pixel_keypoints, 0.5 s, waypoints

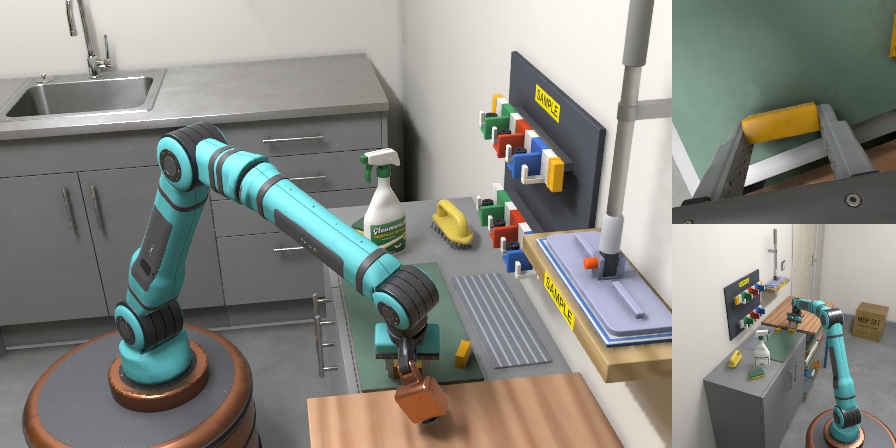R 132 270 1420, 8 68 73, 99 0 -10, 51. Base. Camera 1730, -5 -89 -46

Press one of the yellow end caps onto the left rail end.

R568644490554701491587695494 B500500500
